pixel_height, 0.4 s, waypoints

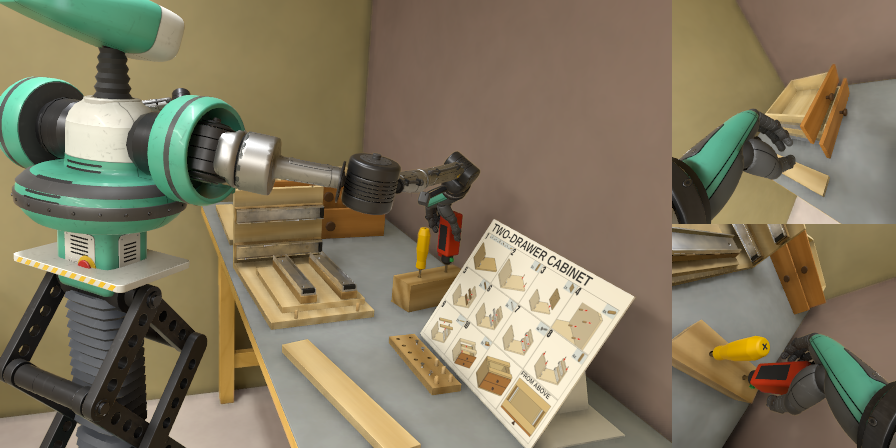R 297 467 1487, 36 91 20, -49 0 87, 62, tips 15 9 125, 21 85 125, 4 86 125, -12 86 122, -28 88 109. L -281 368 1794, 27 95 15, -45 26 -86, 12, tips 16 -33 125, 24 -61 125, 7 -60 125, -10 -40 66, -21 -39 60. Base. Camera 646, 2 30 95, 100 -5 0

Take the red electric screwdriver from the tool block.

R445238158500500500501t500500500i501500500m500500500r500500500l501499500 L231155278500500500501t500500500i500500500m500500500r500500499l500500500 B500500500
